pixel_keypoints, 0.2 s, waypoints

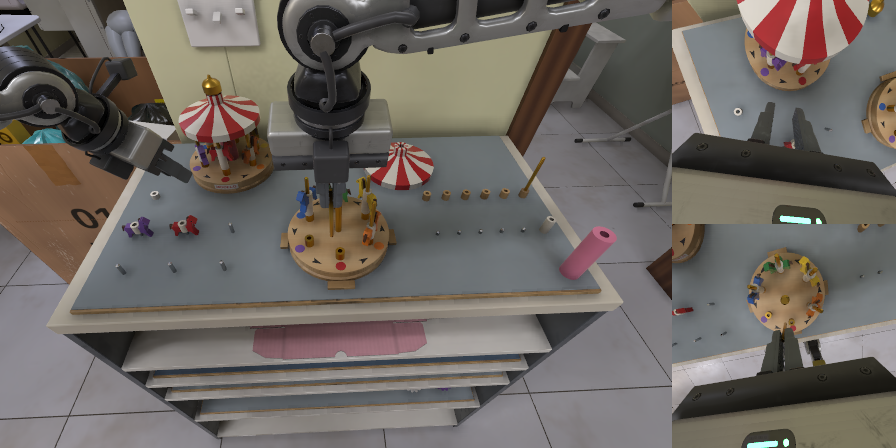R -6 -34 400, 0 53 85, 100 -4 3, 4. L -258 -84 527, 23 25 94, 89 34 -31, 26. Base. Head -2 48. Camera 430, 0 -67 -74

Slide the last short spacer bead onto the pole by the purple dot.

R466349565465460549481459549 L258379571334435557314424556 B500500500 E499500
